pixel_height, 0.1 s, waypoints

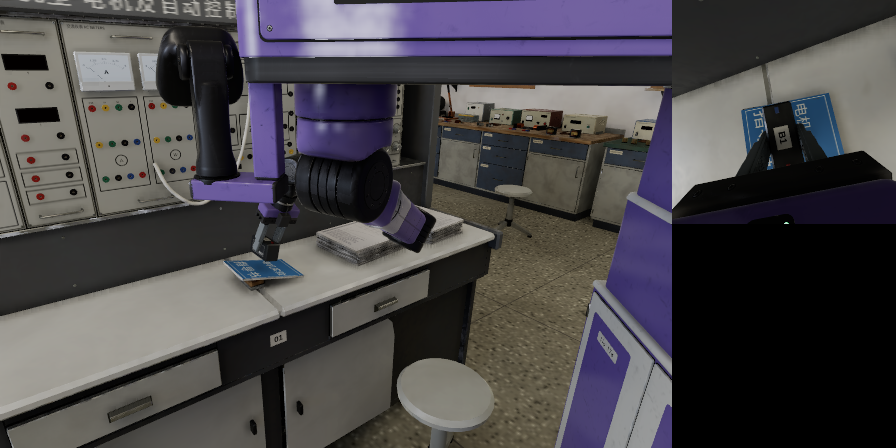R -207 481 1116, -38 91 14, 77 23 60, 43. Camera 582, 0 35 94, 100 0 0

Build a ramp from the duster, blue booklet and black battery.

R266256063500502500490
